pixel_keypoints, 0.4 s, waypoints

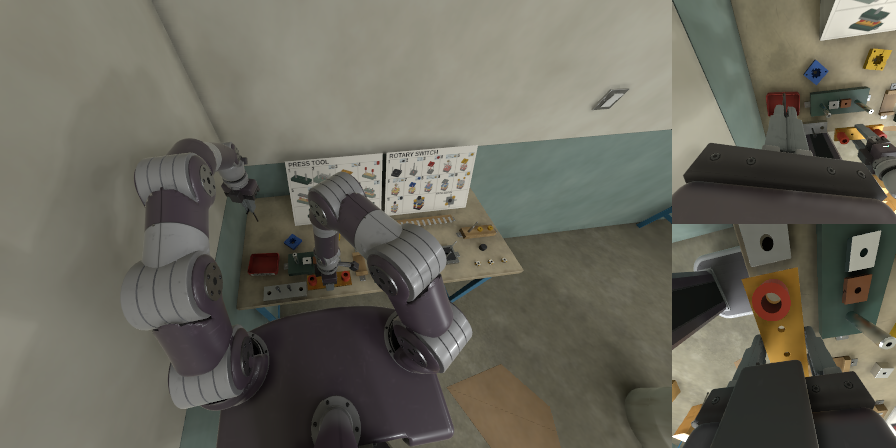R -26 210 845, 0 57 82, -13 -81 57, 56. L -299 -59 785, 0 56 83, 98 15 -9, 4. Camera 892, 0 -57 -82

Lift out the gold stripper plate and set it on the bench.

R491571555493600554491576544 L402437500416474501412473499
